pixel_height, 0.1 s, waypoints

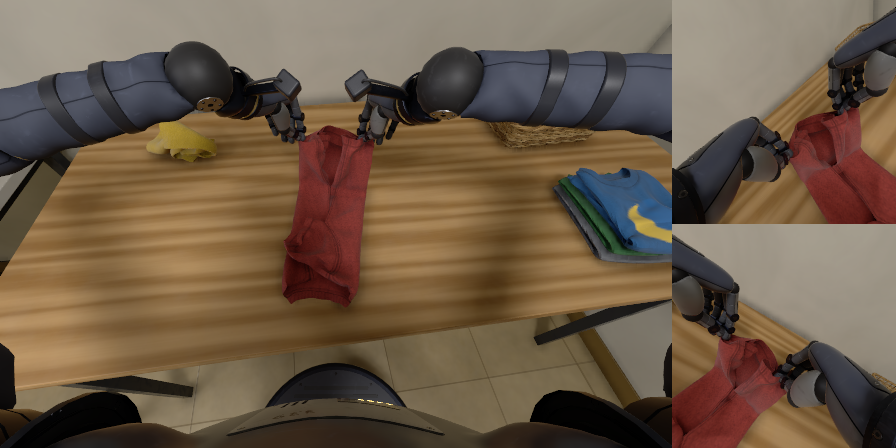R 60 336 431, -21 97 10, -14 -13 98, 0, tips 16 56 117, 24 56 125, 3 54 124, -13 51 122, -28 53 110. L -77 337 439, 22 97 8, -27 14 -95, 0, tips 16 -54 119, 21 -58 127, 4 -46 120, -13 -48 122, -28 -50 109. Base. Head 0 55. Camera 492, 0 82 57, 100 0 0

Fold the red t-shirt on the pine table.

R367142158501500500500t504519489i495477489m501493496r500500500l500499500 L295140155500500500500t504478485i498527488m500501499r500500500l500500500 B499500500 E500499
